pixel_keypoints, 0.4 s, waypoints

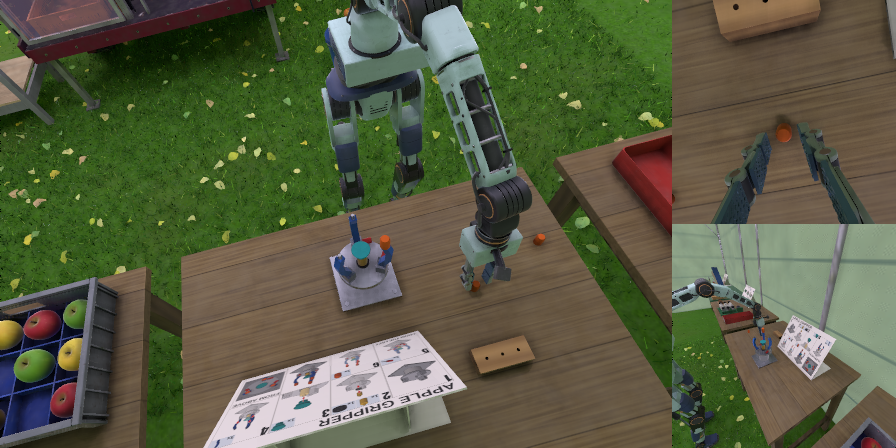R 325 125 837, 15 60 79, -95 30 -4, 37. Base. Camera 1725, -12 -49 -86

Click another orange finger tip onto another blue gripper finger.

R646549530649583527627593527
